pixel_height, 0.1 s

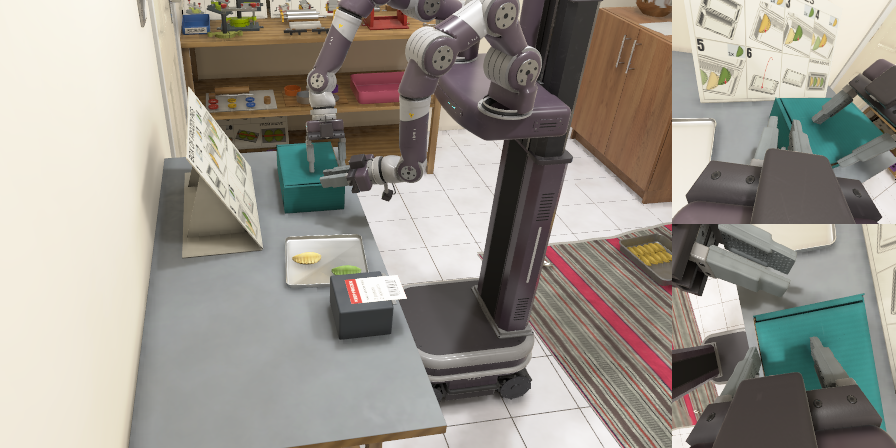R -13 788 1454, 7 91 -41, -99 1 -15, 72. L -12 770 1358, -90 33 29, 26 -13 96, 20. Base. Camera 888, 1 56 83, 100 -1 0

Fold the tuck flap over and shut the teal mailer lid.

R326166099500500499500 L327177120 B500500500
